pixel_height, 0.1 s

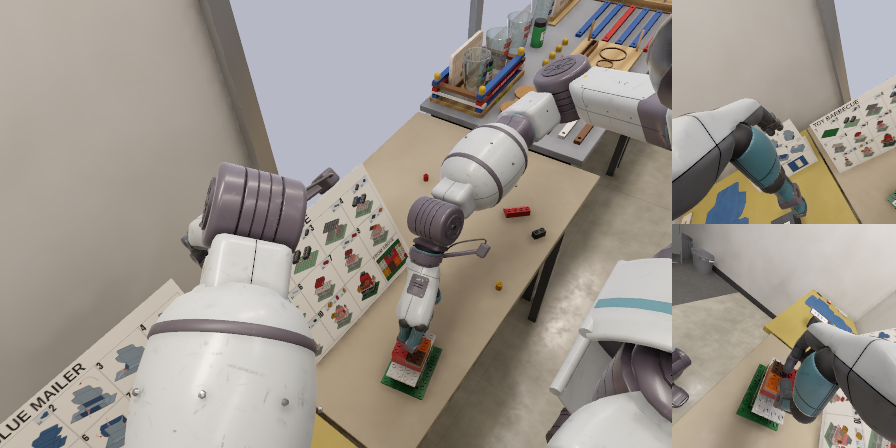R 57 936 519, -3 100 -6, -49 -7 -87, 3, tips 24 42 133, 27 75 135, 9 55 91. L -194 546 408, -1 100 0, 77 1 -64, 119, tips 22 14 152, 30 -130 154, 6 -130 154. Base. Camera 1052, -9 74 67, 99 12 0

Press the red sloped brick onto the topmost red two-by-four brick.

R418333124500500500501t500500501i500500500m500500502 L245277506500500500500 B500500500
